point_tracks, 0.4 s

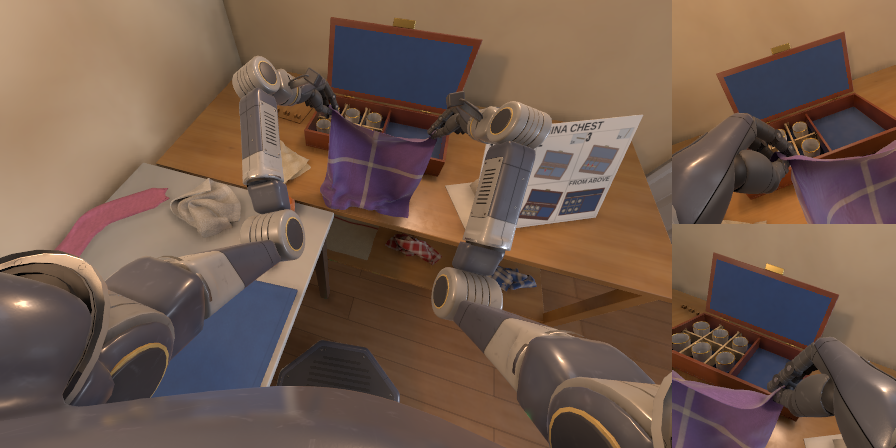R 250 -227 653, -34 20 92, 28 -91 30, 0, tips 15 43 125, 27 48 125, 7 50 126, -10 43 56, -22 42 51. L -15 -291 693, 45 40 80, -29 91 -30, 0, tips 15 -55 119, 26 -56 126, 4 -46 121, -10 -43 56, -22 -41 51. Base. Head 9 59. Camera 1477, 0 -52 -86
0: (474.6, 102.2, 0.543)
1: (434.2, 135.5, 0.650)
2: (435.5, 129.1, 0.656)
3: (0.015, 0.043, 0.125)
4: (0.027, 0.048, 0.125)
5: (0.007, 0.050, 0.126)
6: (-0.010, 0.043, 0.056)
7: (-0.022, 0.042, 0.051)
10: (304.9, 74.5, 0.597)
11: (328.1, 116.3, 0.690)
12: (330.3, 110.4, 0.696)
13: (0.015, -0.055, 0.119)
14: (0.026, -0.056, 0.126)
15: (0.004, -0.046, 0.121)
16: (-0.010, -0.043, 0.056)
17: (-0.022, -0.041, 0.051)
base: (0.000, 0.000, 0.000)
head: (0.157, 1.024)

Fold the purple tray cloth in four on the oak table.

0: (474.0, 102.3, 0.545)
1: (433.9, 135.6, 0.652)
2: (435.3, 129.1, 0.658)
3: (0.018, 0.073, 0.110)
4: (0.019, 0.035, 0.119)
5: (0.005, 0.035, 0.117)
7: (-0.021, 0.042, 0.051)
10: (305.6, 74.4, 0.599)
11: (328.6, 116.1, 0.692)
12: (330.8, 110.2, 0.698)
13: (0.019, -0.069, 0.111)
14: (0.021, -0.041, 0.118)
15: (0.005, -0.042, 0.118)
16: (-0.011, -0.043, 0.056)
17: (-0.021, -0.041, 0.051)
